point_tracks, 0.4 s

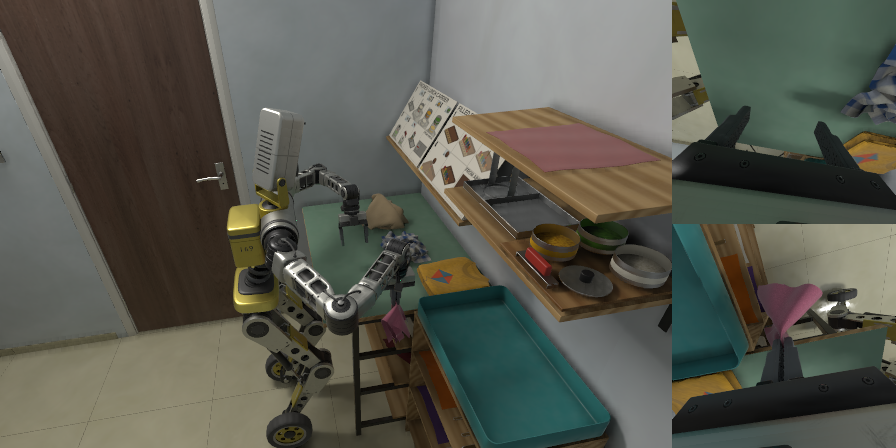R 198 257 1293, 5 85 53, -98 13 -12, 3. L 78 73 1620, 10 97 21, 99 -13 11, 90. Base. Camera 1826, -5 -85 -53
0: (395.5, 271.8, 1.230)
1: (397.6, 299.2, 1.295)
2: (390.8, 300.3, 1.292)
10: (350.9, 212.4, 1.594)
11: (366.4, 238.6, 1.626)
12: (340.8, 242.1, 1.614)
base: (0.000, 0.000, 0.000)

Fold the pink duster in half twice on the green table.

0: (391.8, 273.0, 1.256)
1: (394.6, 299.6, 1.321)
2: (388.9, 300.6, 1.319)
